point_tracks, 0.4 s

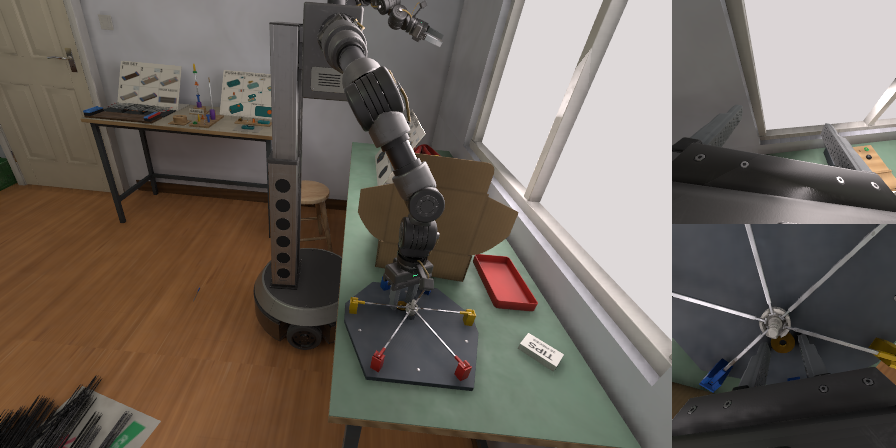R 167 198 868, -7 85 52, -90 18 -41, 40. L 454 -807 1488, 90 44 6, -27 65 -71, 110. Base. Camera 1395, 7 -85 -52
0: (409.1, 263.7, 0.805)
1: (409.9, 297.5, 0.880)
2: (390.8, 303.8, 0.856)
10: (414.5, 25.9, 1.481)
11: (437.8, 42.9, 1.442)
12: (439.5, 34.9, 1.534)
base: (0.000, 0.000, 0.000)

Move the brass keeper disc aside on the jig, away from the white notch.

0: (409.1, 263.7, 0.806)
1: (403.7, 299.5, 0.873)
2: (397.3, 301.6, 0.865)
10: (414.5, 25.9, 1.481)
11: (437.9, 42.9, 1.442)
12: (439.5, 35.0, 1.534)
